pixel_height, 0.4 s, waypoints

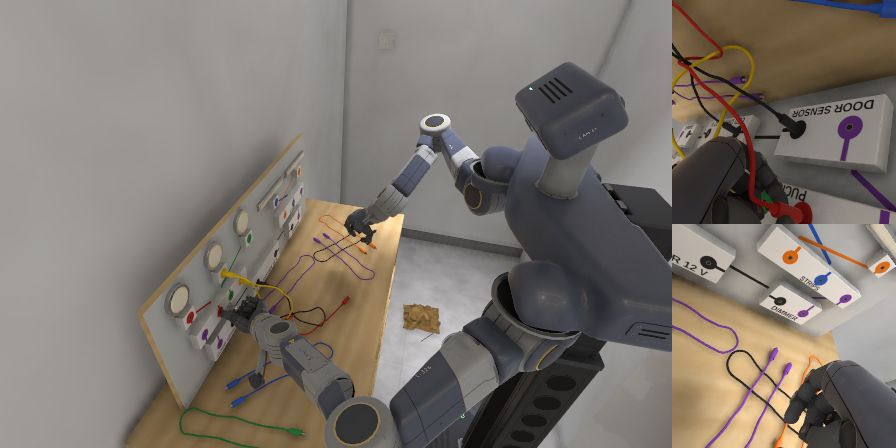R 92 732 909, 10 99 10, -70 0 71, 11, tips 17 29 107, 18 66 108, 6 43 75, -10 40 66, -21 39 60. L -256 710 591, -92 -4 39, -26 -70 -66, 1, tips 17 -35 106, 18 -57 109, 7 -45 63, -10 -43 56, -22 -42 51. Base. Camera 878, 1 59 80, 100 -2 0

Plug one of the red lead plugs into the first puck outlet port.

R357239145500500500501t500500500i500500501m500501499r500499500l500500500 L218310168500499500499t503479487i505521484m500500500r500500500l501501501 B500500500
